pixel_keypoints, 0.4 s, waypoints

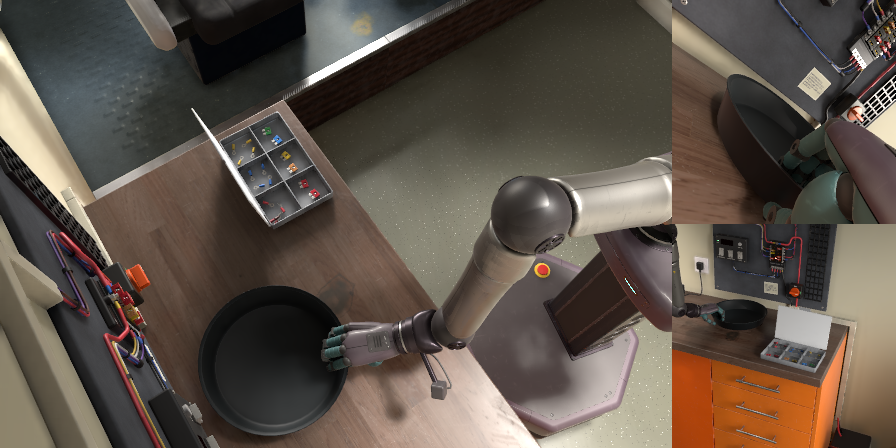R 5 262 1223, -50 37 78, -85 -5 -52, 17, tips 15 28 123, 21 61 127, 3 60 124, -12 60 119, -28 60 109. Camera 1247, -1 -41 -91

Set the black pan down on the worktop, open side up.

R538683491516703496490706487t500487501i500511499m501512501r500513502l500515500
